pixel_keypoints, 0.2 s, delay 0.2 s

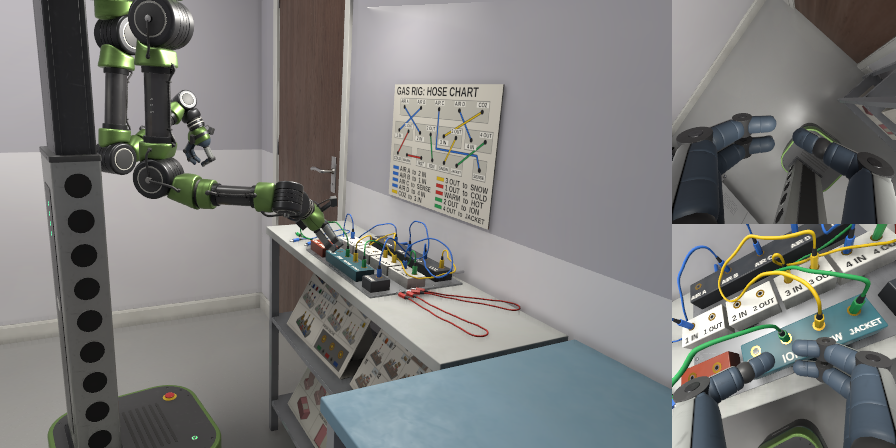R 6 56 1465, 61 67 42, 16 42 -89, 17, tips 0 -18 130, 12 16 131, -12 16 131. L -512 -222 1958, -13 83 55, 86 37 -36, 16, tips 0 17 130, 12 -16 131, -12 -16 130. Base. Camera 1334, 3 -97 -24

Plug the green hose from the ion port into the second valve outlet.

R463451484490490488493500482i500500500m500500500 L363367500369414499359407501t500500500i500501500m500501500 B500500500
